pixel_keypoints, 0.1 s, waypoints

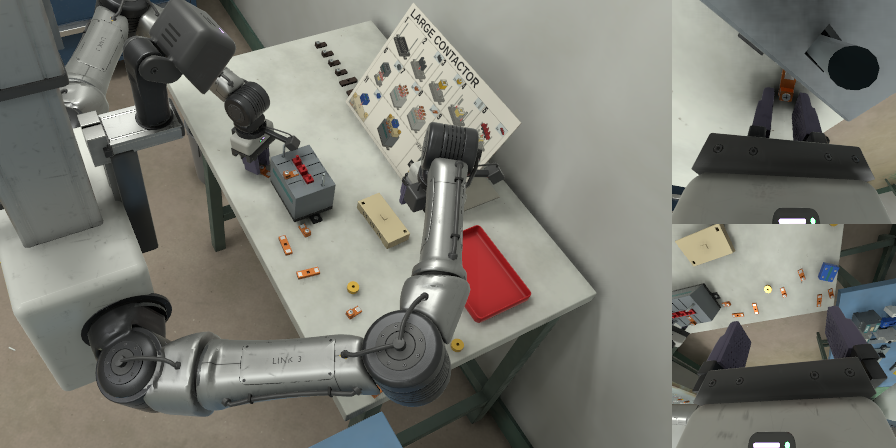R 153 -10 1122, -9 58 81, 45 75 -49, 94. L -183 -142 1531, 3 65 76, -55 65 -53, 26. Base. Camera 1188, 9 -58 -81

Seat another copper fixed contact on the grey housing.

L414348500418412503425402496 B500500500
